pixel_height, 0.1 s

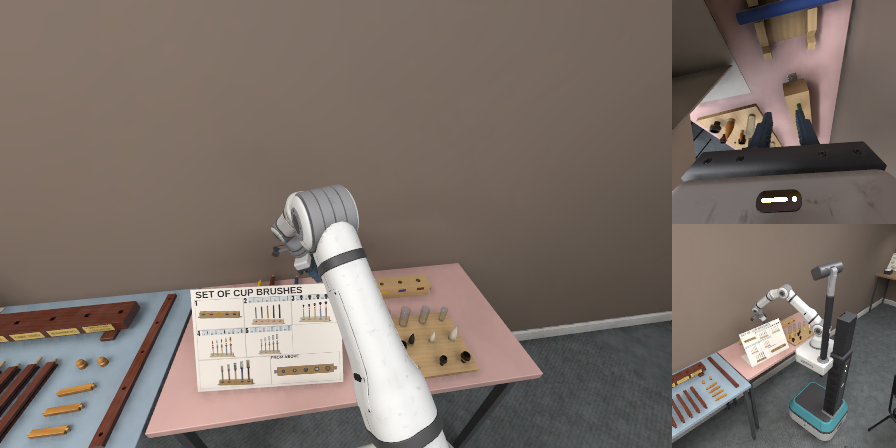R -62 649 645, 40 91 5, 3 -6 100, 33. Base. Camera 819, 0 56 83, 100 0 0

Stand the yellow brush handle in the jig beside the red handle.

R306274160500464511500 B500500500
